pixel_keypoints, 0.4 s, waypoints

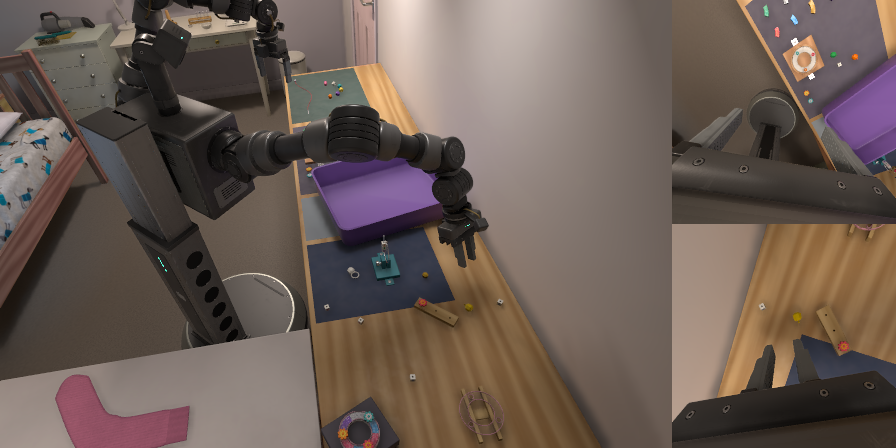R 335 89 1021, 30 86 42, -79 47 -40, 26. L -209 -512 1373, 8 72 69, 81 36 -47, 110. Base. Camera 926, -8 -72 -69

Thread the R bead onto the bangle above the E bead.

R654539506669586508662603502 L432224500 B500500500
